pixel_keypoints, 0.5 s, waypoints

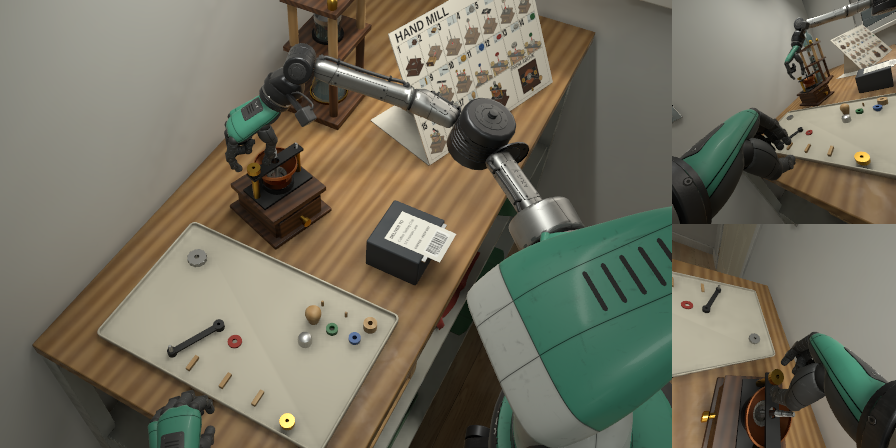R -156 -113 1344, 0 63 78, -95 23 -19, 22, tips 15 20 124, 15 73 125, 6 43 74, -10 40 66, -21 39 60. L -195 297 1091, 14 10 99, 21 97 -13, 16, tips 15 -32 124, 21 -62 125, 4 -62 125, -13 -63 122, -28 -65 109. Base. Camera 2004, -1 -63 -78

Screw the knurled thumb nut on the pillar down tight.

R410342507426410506407416507t500502500i500499500m500500500r500500500l500500500 L343813501373811500369772501t500500500i500500500m500499500r500499500l500501500 B500500500
